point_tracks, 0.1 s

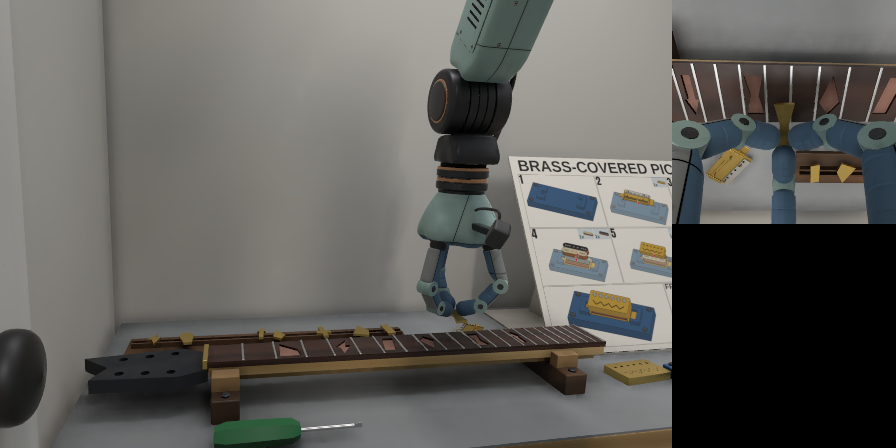R 142 109 617, -4 99 17, -95 -8 29, 7, tips 0 -12 133, 10 7 134, -9 5 132. Base. Camera 1157, 3 -99 -16
0: (458.2, 214.9, 0.597)
1: (462.2, 312.9, 0.613)
2: (439.5, 309.9, 0.621)
3: (0.000, -0.012, 0.133)
4: (0.010, 0.007, 0.134)
5: (-0.009, 0.005, 0.132)
base: (0.000, 0.000, 0.000)

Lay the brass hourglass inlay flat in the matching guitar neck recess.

0: (466.8, 217.1, 0.596)
1: (469.4, 315.0, 0.612)
2: (449.9, 312.5, 0.619)
3: (0.000, -0.010, 0.132)
4: (0.008, 0.005, 0.132)
